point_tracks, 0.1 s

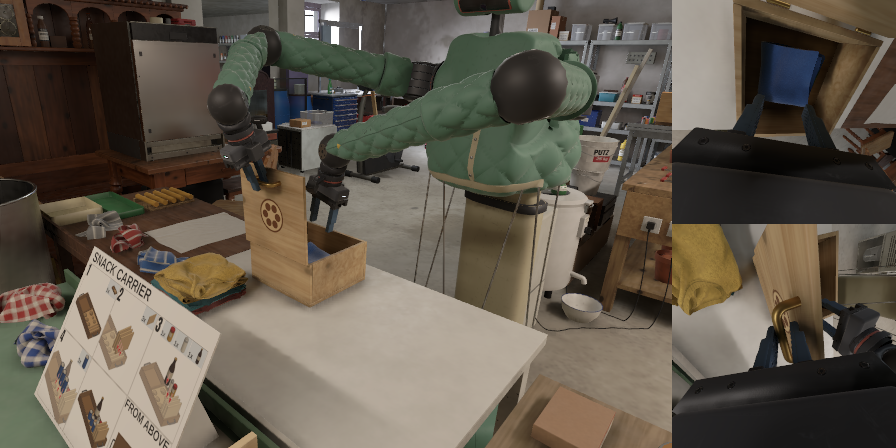R -189 -101 1106, 24 78 59, 64 -58 51, 18. L -40 -4 1220, -19 86 48, -69 -46 55, 54. Camera 616, 2 -94 -35
0: (241.2, 139.0, 1.036)
1: (253.0, 186.2, 1.097)
2: (264.1, 178.0, 1.116)
10: (328.2, 181.7, 1.162)
11: (311.4, 215.2, 1.240)
12: (329.7, 227.7, 1.199)

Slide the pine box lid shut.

0: (241.2, 139.0, 1.036)
1: (253.9, 185.5, 1.098)
2: (263.3, 178.7, 1.114)
10: (329.1, 181.6, 1.161)
11: (312.1, 215.2, 1.239)
12: (330.5, 227.7, 1.198)
